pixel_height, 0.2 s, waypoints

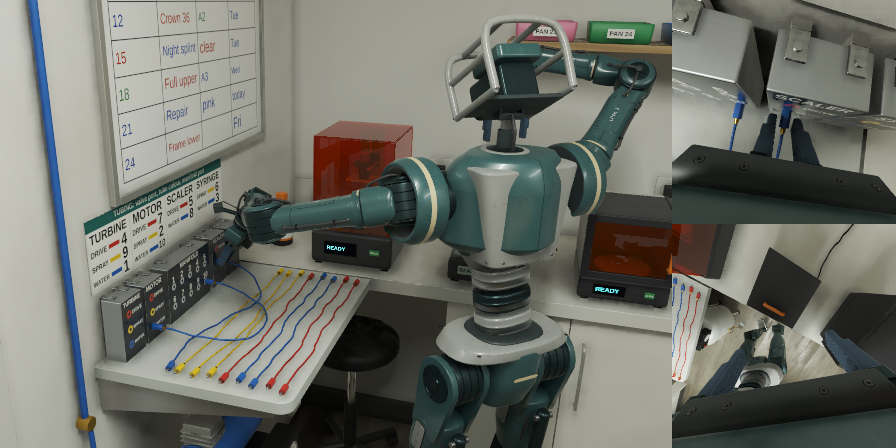R 461 345 1758, 0 100 0, 91 0 42, 110. L -297 693 1693, -48 86 15, 30 0 95, 22. Base. Camera 773, 1 33 95, 100 -2 0

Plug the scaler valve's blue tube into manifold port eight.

R504134428 L225257085499499499505 B500500500
